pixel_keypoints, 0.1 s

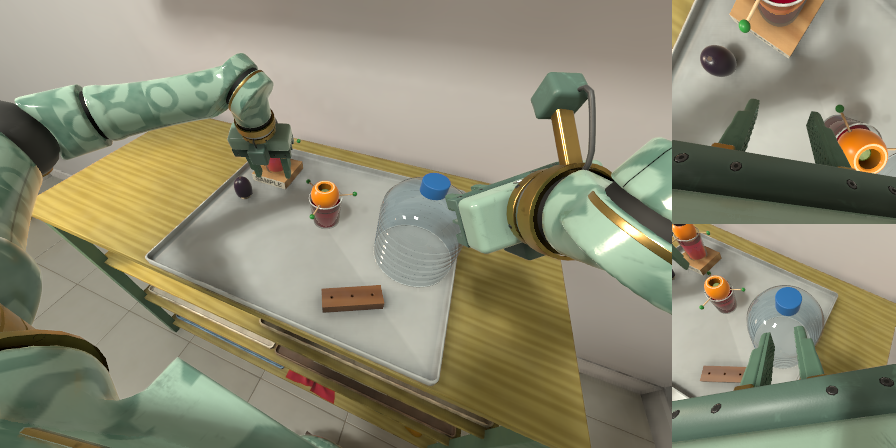R 164 -33 339, -3 -17 99, 94 -33 -2, 24. L -140 -117 605, 1 44 90, 100 4 -3, 55. Base. Head 26 48. Camera 492, 0 -67 -74

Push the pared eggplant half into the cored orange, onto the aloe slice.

R705475500 L403362530434417533402420521
